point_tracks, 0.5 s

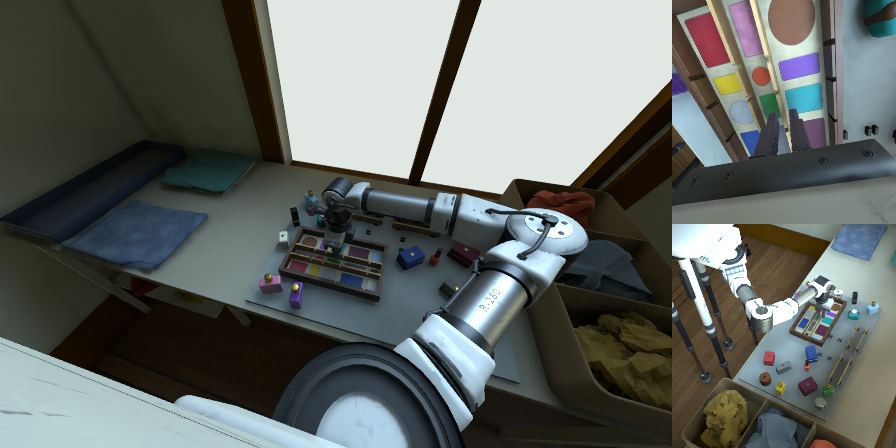R 5 84 688, -1 68 73, 28 -70 66, 16. Base. Camera 621, 0 -68 -74
0: (337.3, 223.8, 0.600)
1: (334.9, 254.9, 0.676)
2: (338.0, 245.8, 0.700)
base: (0.000, 0.000, 0.000)

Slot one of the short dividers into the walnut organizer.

0: (348.6, 199.6, 0.631)
1: (344.9, 232.7, 0.705)
2: (348.0, 223.4, 0.732)
